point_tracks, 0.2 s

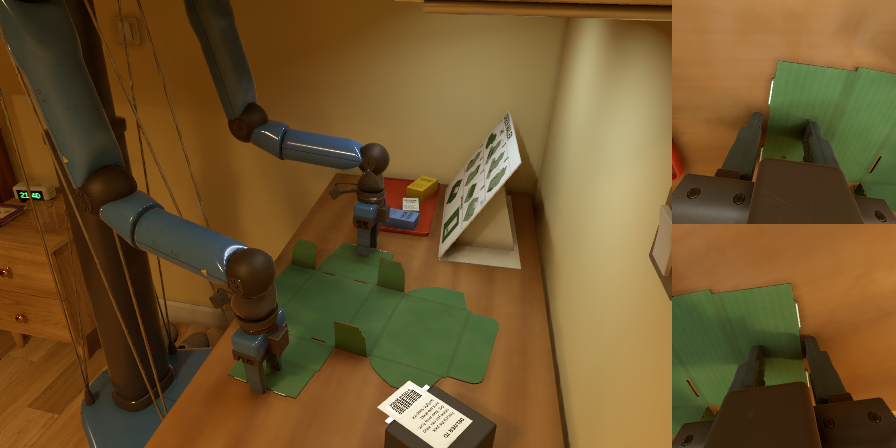R -122 261 924, 3 84 54, -41 50 -76, 45. L 77 56 1310, -4 92 39, -41 35 -84, 45. Base. Camera 679, 0 -88 -47
0: (257.4, 322.1, 0.859)
1: (274.2, 360.1, 0.949)
2: (255.1, 387.0, 0.899)
10: (369.3, 200.1, 1.263)
11: (361.4, 250.8, 1.283)
12: (370.9, 240.7, 1.338)
base: (0.000, 0.000, 0.000)

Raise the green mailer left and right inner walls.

0: (258.9, 321.2, 0.865)
1: (275.5, 359.1, 0.954)
2: (256.6, 385.7, 0.905)
10: (368.7, 201.7, 1.261)
11: (360.8, 252.4, 1.281)
12: (370.3, 242.3, 1.336)
